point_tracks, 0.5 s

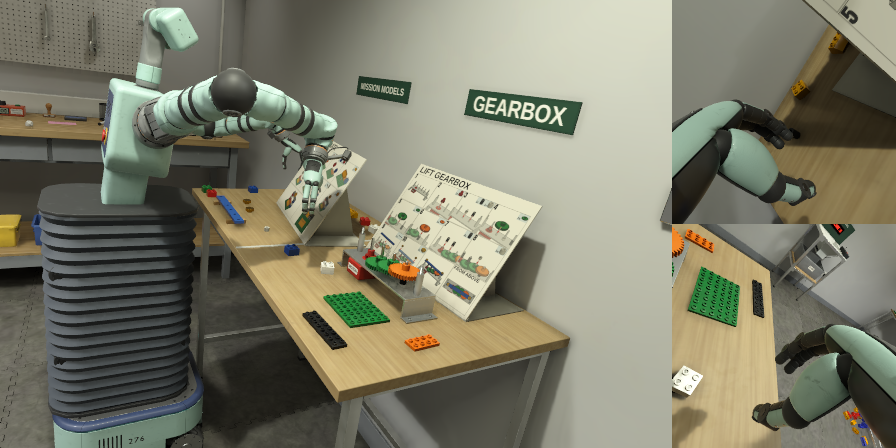R -62 -41 1108, -13 94 31, -12 29 -95, 46, tips 13 10 104, 20 69 105, 5 68 105. L -169 -221 1764, -14 94 30, -98 -9 -18, 46, tips 13 -10 105, 20 -69 105, 6 -69 106. Base. Camera 466, 13 -94 -30
0: (315.5, 158.1, 1.071)
1: (312.0, 203.1, 1.139)
2: (307.3, 209.9, 1.077)
3: (0.013, 0.010, 0.104)
4: (0.020, 0.069, 0.105)
5: (0.005, 0.068, 0.105)
10: (295.2, 135.6, 1.728)
11: (283.2, 165.4, 1.758)
12: (300.0, 167.3, 1.770)
13: (0.013, -0.010, 0.105)
14: (0.020, -0.069, 0.105)
15: (0.006, -0.069, 0.106)
base: (0.000, 0.000, 0.000)

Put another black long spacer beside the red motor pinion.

0: (315.8, 158.5, 1.071)
1: (312.3, 203.4, 1.138)
2: (307.5, 210.3, 1.076)
3: (0.013, 0.010, 0.105)
10: (319.3, 146.1, 1.776)
11: (307.5, 175.1, 1.805)
12: (323.7, 176.5, 1.821)
14: (0.020, -0.068, 0.105)
